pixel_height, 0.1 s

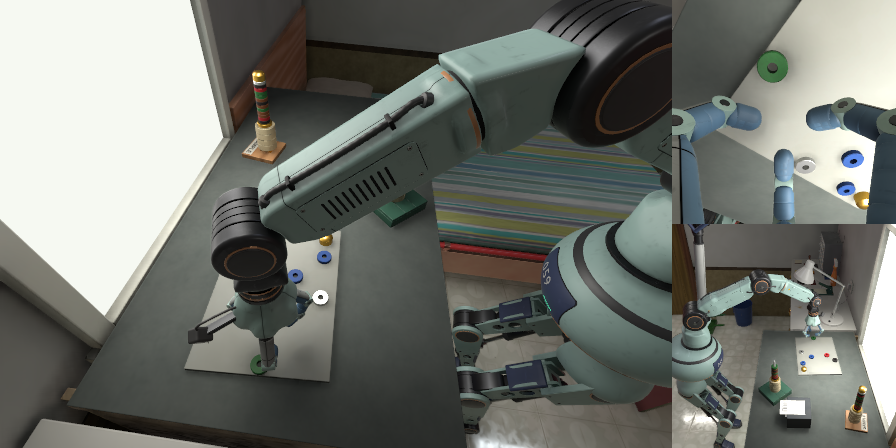R -76 504 214, 0 100 1, -11 -1 99, 41, tips 0 -29 133, 25 14 132, -25 14 132. Base. Camera 573, 4 74 67, 100 -5 0

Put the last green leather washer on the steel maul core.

R260352048500500501501t500499500i500500500m499500500 B500500500
